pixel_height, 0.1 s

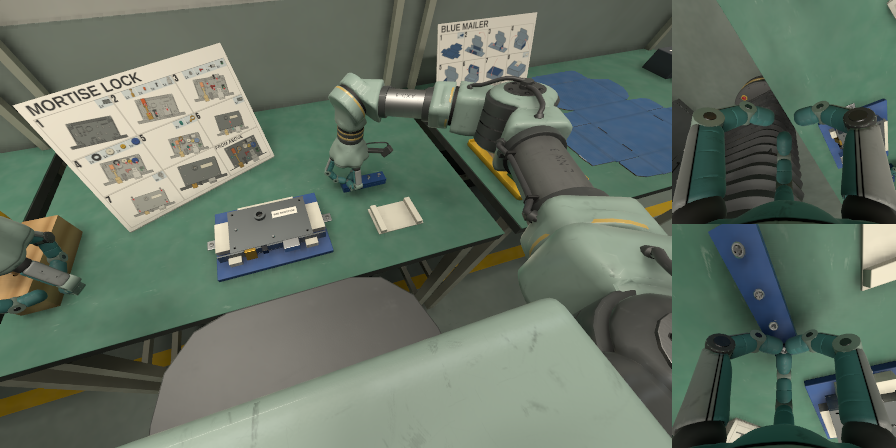R 32 520 496, 0 100 0, -55 0 -84, 5, tips 0 -10 131, 9 5 131, -9 5 131. L -407 367 141, 0 100 0, -33 0 94, 25, tips 0 21 132, 18 -10 133, -18 -10 133. Base. Camera 537, 0 82 57, 100 0 0

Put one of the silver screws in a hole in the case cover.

R345177039500502500495t500502499i497498498m503498498 L058286170500500500501t500500500i501501500m500501500 B500500500
